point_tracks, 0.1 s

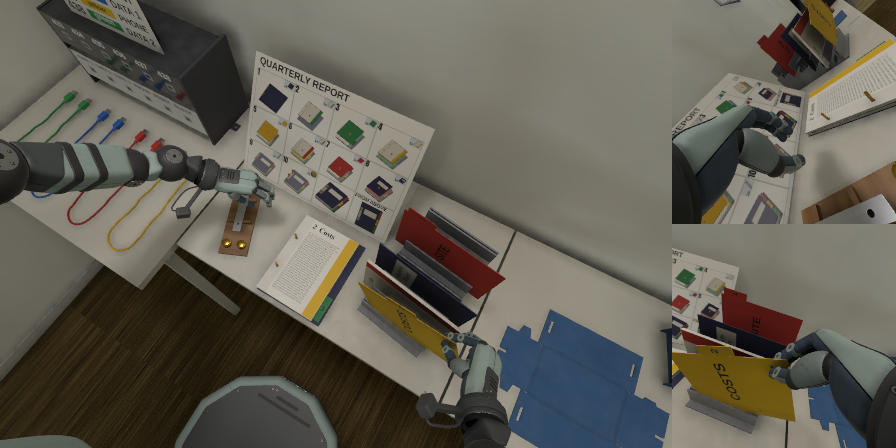R 185 194 612, -31 -13 94, 71 -69 14, 0, tips 13 34 104, 20 43 105, 7 43 105, -8 35 47. L -172 -49 844, 33 40 86, -95 14 29, 30, tips 12 -18 104, 20 -61 105, 5 -61 105, -9 -34 55. Base. Camera 841, -2 -42 -91
0: (501.9, 379.9, 0.499)
1: (444.4, 346.1, 0.611)
2: (452.6, 337.2, 0.614)
3: (0.013, 0.034, 0.104)
4: (0.020, 0.043, 0.105)
5: (0.007, 0.043, 0.105)
6: (-0.008, 0.035, 0.047)
10: (228.2, 173.9, 0.741)
11: (248.8, 203.1, 0.851)
12: (268.6, 199.6, 0.836)
13: (0.012, -0.018, 0.104)
14: (0.020, -0.061, 0.105)
15: (0.005, -0.061, 0.105)
16: (-0.009, -0.034, 0.055)
base: (0.000, 0.000, 0.000)

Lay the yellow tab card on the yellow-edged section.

0: (500.5, 366.5, 0.477)
1: (446.4, 343.8, 0.592)
2: (454.4, 334.3, 0.596)
3: (0.015, 0.052, 0.097)
4: (0.017, 0.033, 0.102)
5: (0.005, 0.035, 0.101)
6: (-0.008, 0.036, 0.047)
10: (228.5, 173.9, 0.741)
11: (248.9, 203.1, 0.851)
12: (268.8, 199.5, 0.837)
13: (0.012, -0.018, 0.105)
14: (0.020, -0.060, 0.105)
